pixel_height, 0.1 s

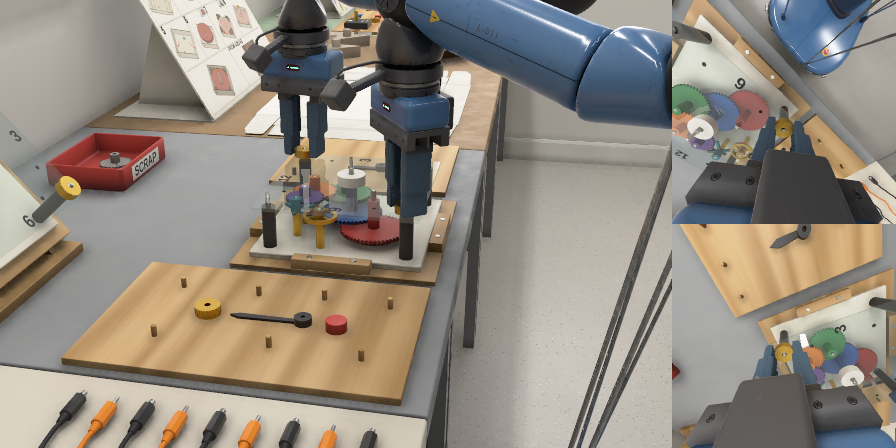R -46 355 1058, 0 100 0, 91 0 -41, 25. L 72 355 865, 0 100 0, 36 0 -93, 25. Base. Camera 440, -1 40 91, 100 1 0

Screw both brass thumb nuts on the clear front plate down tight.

R303144084500555500475 L406199085500555500475 B500500500
